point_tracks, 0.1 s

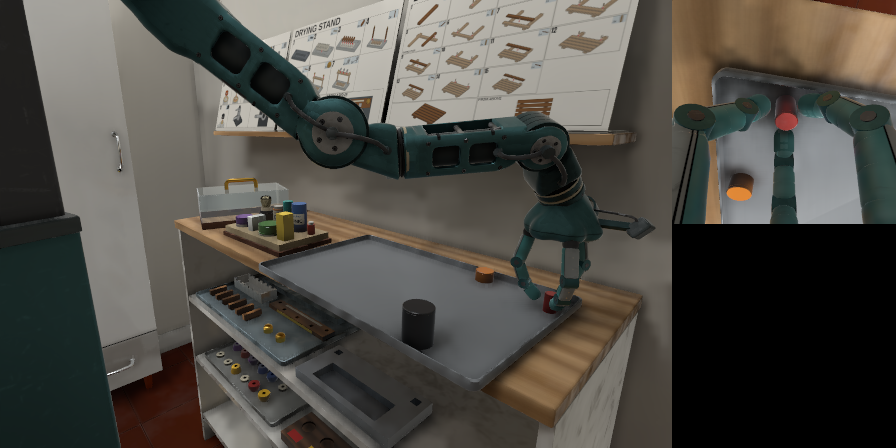R 330 108 579, 1 97 25, -94 9 -33, 27, tips 0 -22 152, 19 11 152, -19 11 152. Camera 287, -1 -97 -25
0: (561.1, 217.1, 0.550)
1: (561.5, 290.8, 0.587)
2: (538.4, 295.5, 0.572)
3: (0.000, -0.022, 0.152)
4: (0.019, 0.011, 0.152)
5: (-0.019, 0.011, 0.152)

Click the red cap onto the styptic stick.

0: (561.0, 218.6, 0.550)
1: (559.7, 292.5, 0.586)
2: (540.4, 296.5, 0.573)
3: (0.000, -0.018, 0.152)
4: (0.015, 0.009, 0.152)
5: (-0.015, 0.008, 0.152)
